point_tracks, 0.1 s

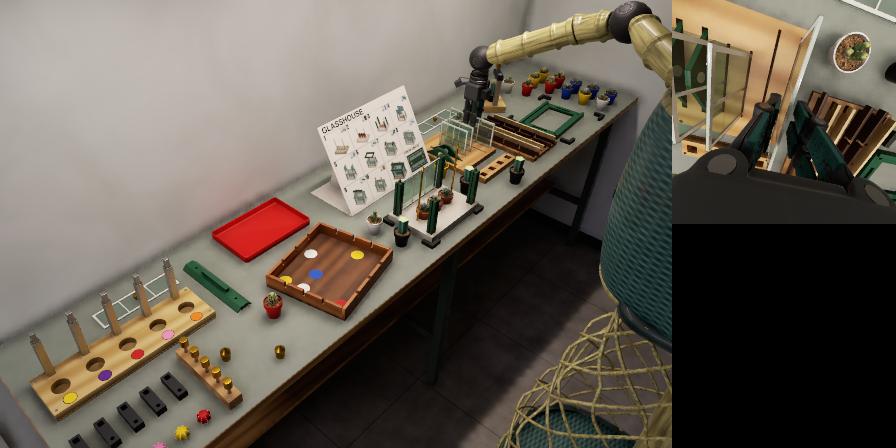R 504 -391 2147, 0 79 62, 70 -44 56, 20. Base. Camera 1134, 0 -79 -62
0: (476.1, 87.2, 2.073)
1: (468.1, 119.2, 2.136)
2: (474.2, 115.6, 2.159)
base: (0.000, 0.000, 0.000)

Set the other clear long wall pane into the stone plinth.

0: (476.2, 87.2, 2.073)
1: (469.6, 118.3, 2.142)
2: (472.7, 116.4, 2.153)
